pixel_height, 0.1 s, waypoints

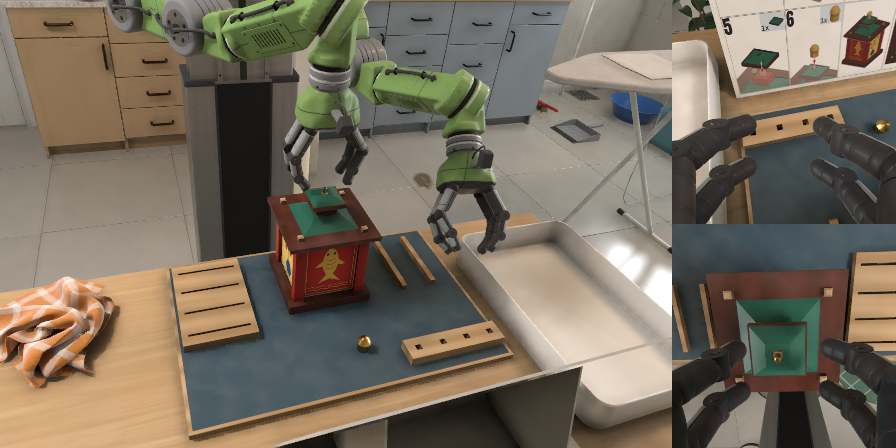R 15 433 733, 1 100 0, -94 1 -33, 54, tips 18 -35 147, 18 35 147, -18 35 147, -18 -35 147. L 260 512 675, 7 70 -71, -99 0 -10, 41, tips 18 29 146, 18 -29 146, -18 -29 146, -18 29 146. Base. Camera 679, 5 59 81, 100 -8 0

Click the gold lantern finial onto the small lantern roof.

R308172256500500500501t500498500i500500500m500500500r500500500 L446256157499534501494t500496501i500503501m500504501r500496501 B500500500
